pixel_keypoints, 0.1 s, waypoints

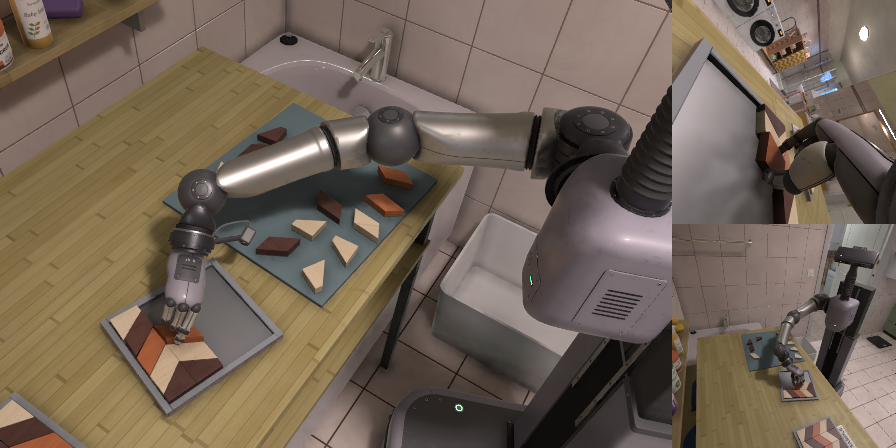R -227 154 897, -34 82 46, 15 53 -84, 15, tips 12 19 104, 12 56 106, 6 38 52, -9 36 47. Base. Camera 1618, 8 -66 -75

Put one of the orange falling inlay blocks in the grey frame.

R364559497345643499343671495t500496500i500503500m500499501r500500500 B500500500
